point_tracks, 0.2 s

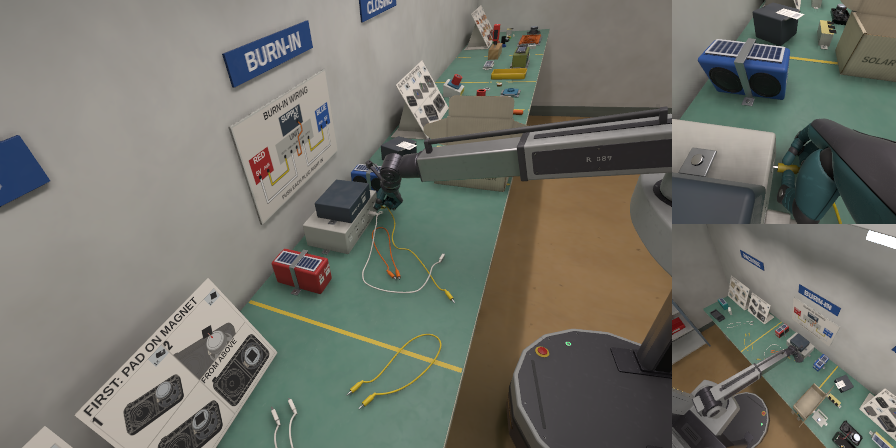R 150 -54 1336, -44 73 53, 65 -14 74, 0, tips 11 39 103, 20 55 102, 7 33 70, -8 28 64, -17 31 56. Base. Camera 785, -15 -80 -58
0: (394.0, 182.0, 1.273)
1: (375.0, 208.4, 1.329)
2: (378.2, 207.8, 1.344)
3: (0.011, 0.039, 0.103)
4: (0.020, 0.055, 0.102)
5: (0.007, 0.033, 0.070)
6: (-0.008, 0.028, 0.064)
7: (-0.017, 0.031, 0.056)
base: (0.000, 0.000, 0.000)

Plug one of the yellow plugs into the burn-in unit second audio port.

0: (393.5, 183.7, 1.278)
1: (374.8, 210.1, 1.333)
2: (377.9, 209.4, 1.348)
3: (0.020, 0.056, 0.090)
4: (0.024, 0.038, 0.090)
5: (0.007, 0.032, 0.070)
6: (-0.008, 0.028, 0.063)
7: (-0.017, 0.031, 0.057)
